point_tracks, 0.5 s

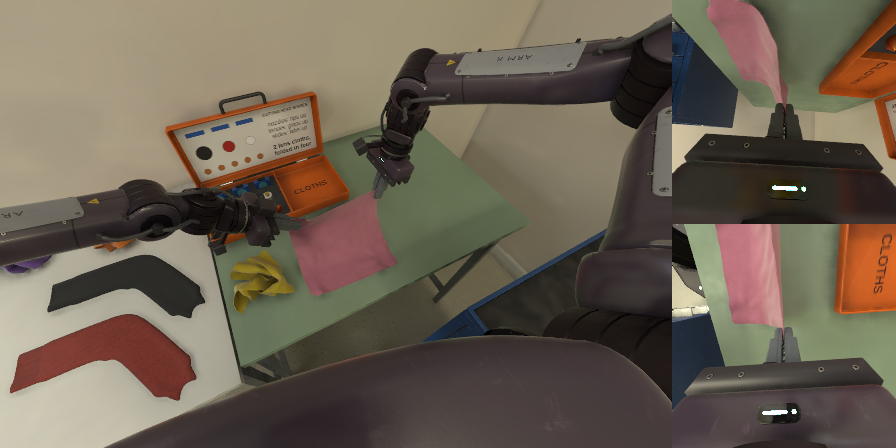R 105 -80 653, -16 64 76, -44 -73 52, 2. L -96 -1 598, 69 10 72, -44 -73 52, 2. Base. Head -16 54. Camera 640, 0 -58 -82
0: (391.7, 151.7, 0.563)
1: (378.5, 194.5, 0.648)
2: (373.9, 188.8, 0.659)
10: (245.1, 216.6, 0.511)
11: (292.0, 219.2, 0.603)
12: (295.4, 226.1, 0.592)
base: (0.000, 0.000, 0.000)
head: (-0.278, 0.949)

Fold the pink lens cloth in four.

0: (391.0, 151.9, 0.565)
1: (377.8, 194.3, 0.651)
2: (373.5, 188.9, 0.661)
10: (244.8, 215.7, 0.514)
11: (291.6, 218.8, 0.605)
12: (294.7, 225.0, 0.595)
head: (-0.280, 0.949)
